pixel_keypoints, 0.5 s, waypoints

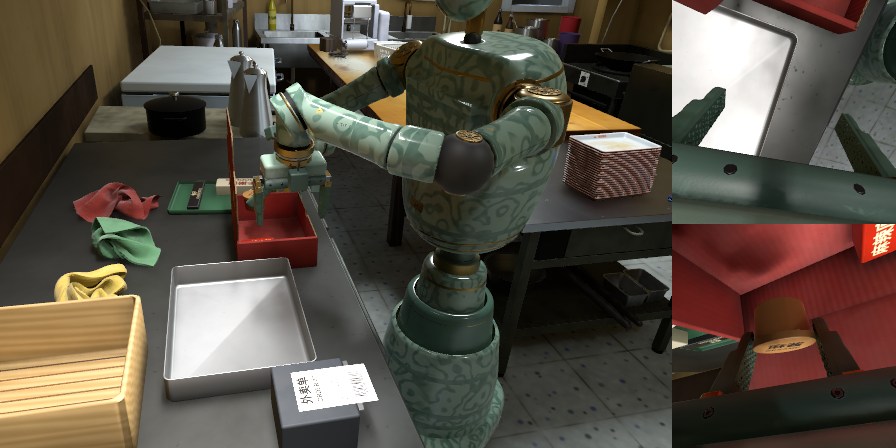R -197 -67 1271, -73 60 31, -2 45 -89, 56. L -85 -18 995, -8 82 57, 95 -11 30, 110. Base. Camera 637, 4 -89 -46

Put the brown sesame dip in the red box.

R450417505418455501414473506 L457401500 B500500500
